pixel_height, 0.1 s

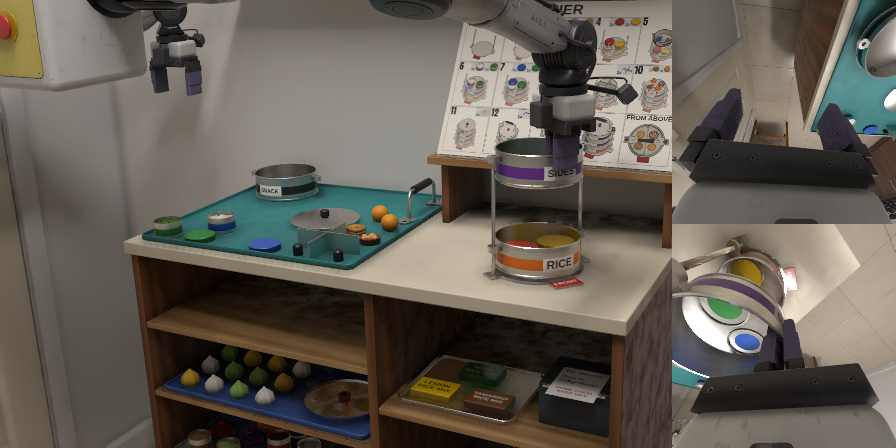R 324 336 1351, 0 100 0, 33 0 -94, 5. L -371 293 2042, 0 100 0, 80 0 -60, 94. Base. Camera 532, -2 29 96, 100 5 0

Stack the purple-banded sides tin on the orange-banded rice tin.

R561161195500500500495 L176087238 B500500500
